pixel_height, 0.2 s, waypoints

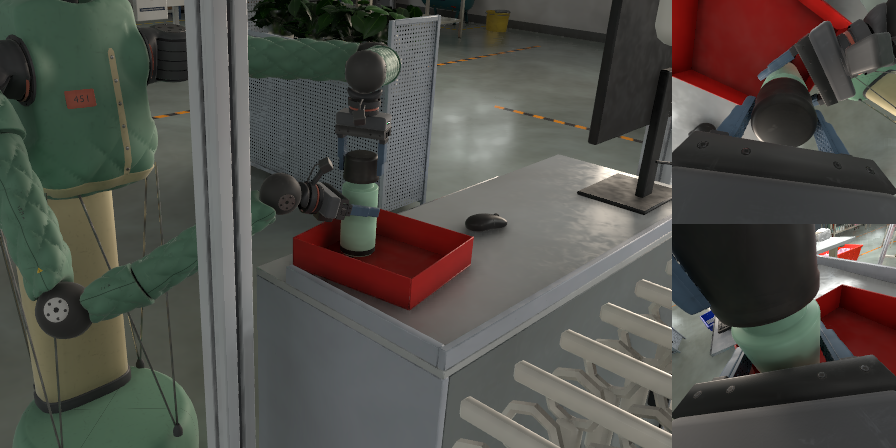R 82 614 1516, 88 26 40, 42 0 -91, 77. L 70 522 1511, 0 100 0, -93 0 38, 77. Camera 726, 1 40 92, 100 -3 0

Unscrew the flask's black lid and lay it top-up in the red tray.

R364204112500500500490 L361154231500501500490
